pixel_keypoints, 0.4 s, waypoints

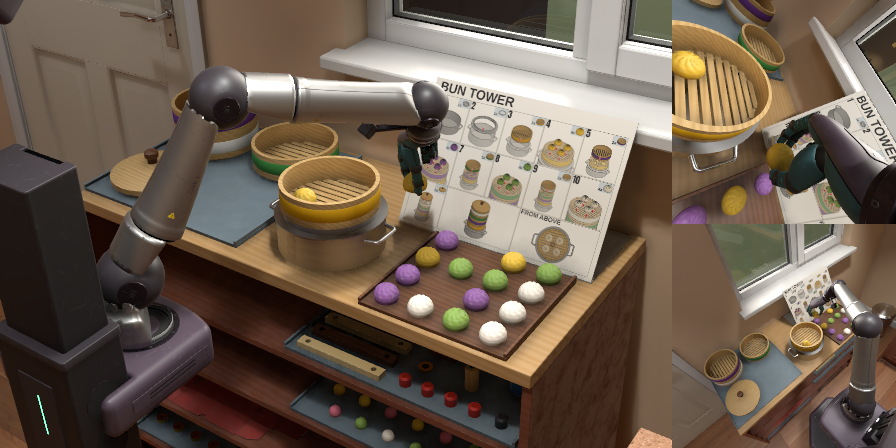R 148 -81 1845, 14 84 53, -15 -51 85, 37, tips 15 19 125, 24 71 125, 6 72 125, -10 42 59, -22 40 54. Base. Camera 1045, -5 -85 -52

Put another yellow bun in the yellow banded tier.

R521326512530418515527403508t500506499i500497499m500497499r500499501l500500500 B500500500
